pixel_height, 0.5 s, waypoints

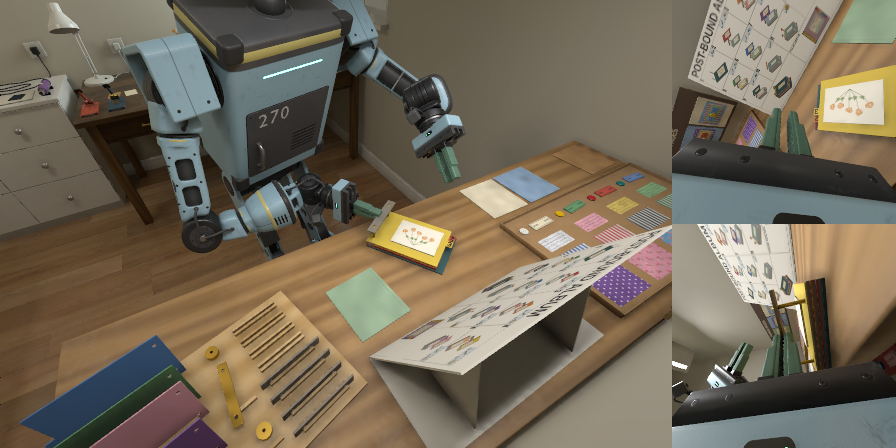R 86 542 605, 84 0 -54, 0 100 0, 3. L 245 417 588, 24 54 -81, -51 78 37, 10. Base. Camera 600, -2 69 73, 100 3 0

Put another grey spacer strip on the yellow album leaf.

R375215053500500500498 B500500500
